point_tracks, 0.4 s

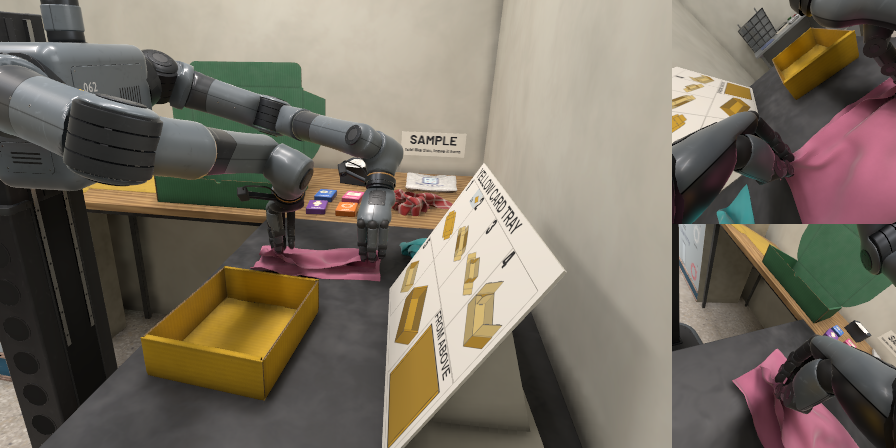R -125 48 987, -1 94 35, -23 -35 91, 0, tips 18 42 121, 24 57 124, 6 55 124, -13 52 121. L 66 61 957, -1 94 35, 16 -34 93, 0, tips 15 -38 125, 24 -53 125, 6 -53 127, -13 -47 121. Base. Camera 444, 1 -93 -35
0: (275.4, 191.9, 0.945)
1: (277.8, 246.8, 0.978)
2: (276.8, 243.2, 0.996)
3: (0.018, 0.042, 0.121)
4: (0.024, 0.057, 0.124)
5: (0.006, 0.055, 0.124)
6: (-0.013, 0.052, 0.121)
10: (368.5, 197.6, 0.915)
11: (366.8, 250.2, 0.966)
12: (365.9, 254.0, 0.948)
13: (0.015, -0.038, 0.125)
14: (0.024, -0.053, 0.125)
15: (0.006, -0.053, 0.127)
16: (-0.013, -0.047, 0.121)
base: (0.000, 0.000, 0.000)

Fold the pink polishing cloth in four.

0: (274.5, 194.3, 0.942)
1: (278.1, 249.1, 0.976)
2: (274.3, 245.8, 0.992)
3: (0.018, 0.046, 0.120)
4: (0.024, 0.052, 0.122)
5: (0.006, 0.054, 0.123)
10: (368.4, 200.0, 0.913)
11: (366.7, 252.5, 0.965)
12: (365.8, 256.5, 0.946)
13: (0.018, -0.056, 0.119)
14: (0.023, -0.043, 0.122)
15: (0.006, -0.046, 0.123)
16: (-0.013, -0.048, 0.121)
